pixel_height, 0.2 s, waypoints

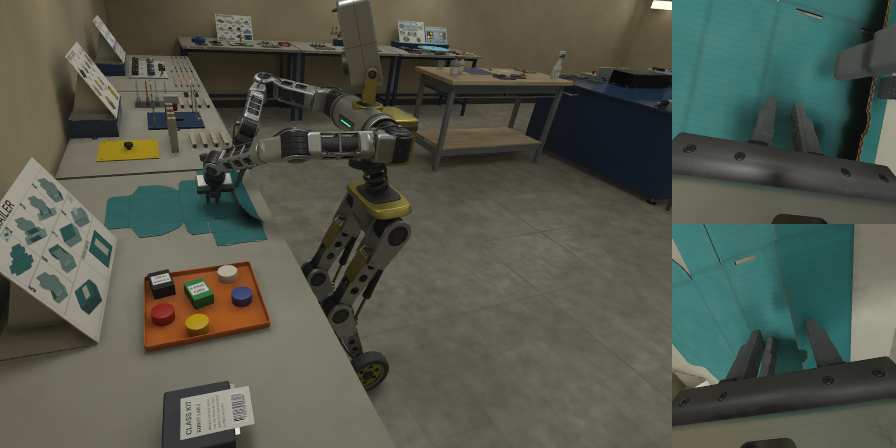R -328 648 1366, -33 94 -13, 87 35 35, 51. L -371 690 1300, -21 86 47, 92 1 39, 19. Base. Camera 708, 4 50 86, 100 -9 0

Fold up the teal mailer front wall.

R223189026504500491499 L213201006499502498501 B500500500
